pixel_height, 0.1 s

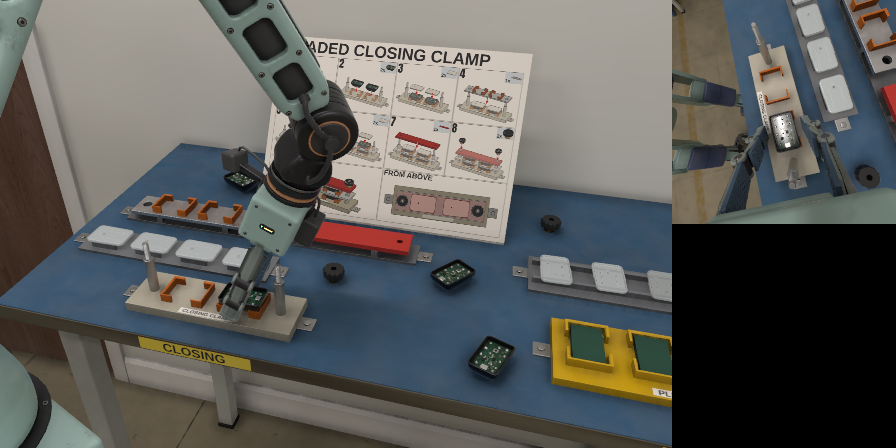R -125 506 624, -39 91 11, 28 0 96, 58. Base. Camera 549, 0 54 84, 100 0 0

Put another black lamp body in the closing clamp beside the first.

R243284052500500500500 B500500500
